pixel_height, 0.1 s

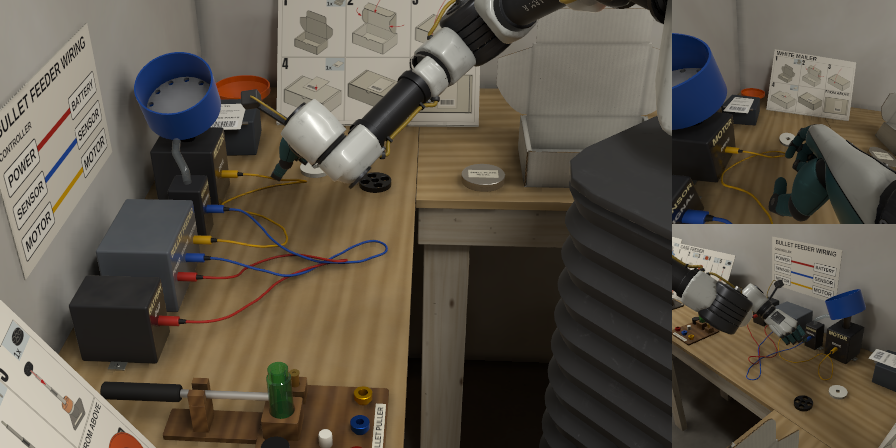R -114 696 1298, -42 85 32, 34 -18 92, 17, tips 17 24 107, 17 70 108, 7 44 74, -10 40 66, -21 39 59. Base. Camera 809, -2 53 85, 100 4 0

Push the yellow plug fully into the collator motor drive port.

done
